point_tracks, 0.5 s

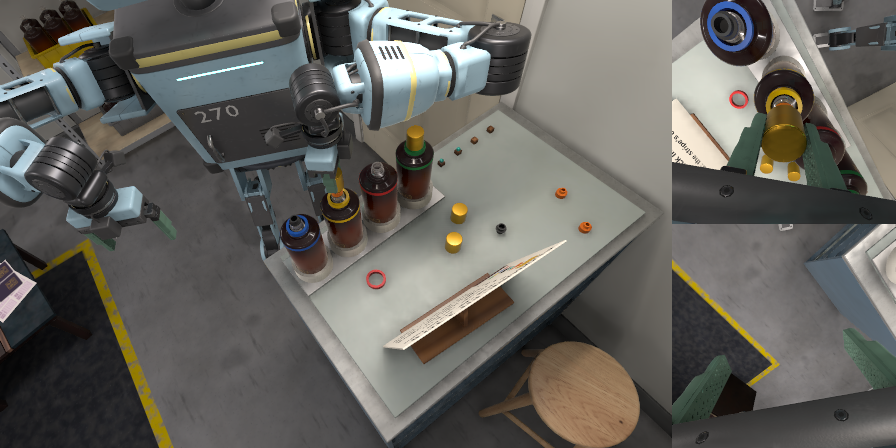R -367 26 777, 14 51 85, 98 -18 -5, 110. L -5 -89 805, 14 51 85, 16 -86 49, 35. Base. Camera 910, -14 -51 -85
0: (99.3, 201.8, 0.675)
1: (106.0, 243.2, 0.780)
2: (172.4, 230.9, 0.774)
10: (322.7, 134.5, 0.703)
11: (334.9, 166.0, 0.818)
12: (330.2, 188.7, 0.792)
base: (0.000, 0.000, 0.000)

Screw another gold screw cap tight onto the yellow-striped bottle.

0: (99.3, 201.7, 0.675)
1: (106.0, 243.1, 0.780)
2: (172.4, 230.9, 0.774)
10: (325.7, 145.5, 0.727)
11: (335.7, 181.6, 0.834)
12: (334.1, 189.7, 0.824)
